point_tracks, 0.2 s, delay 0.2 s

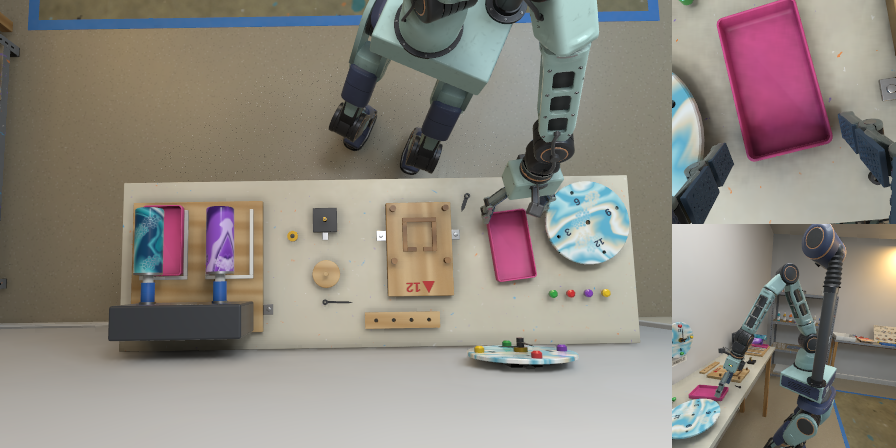R 395 -24 1149, 5 45 89, -99 13 -1, 105. Camera 2048, 0 -11 -99
0: (526.1, 185.0, 1.041)
1: (538.2, 208.6, 1.149)
2: (483.3, 216.0, 1.148)

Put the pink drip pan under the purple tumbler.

0: (522.7, 190.5, 1.062)
1: (535.0, 213.3, 1.170)
2: (481.0, 220.7, 1.168)
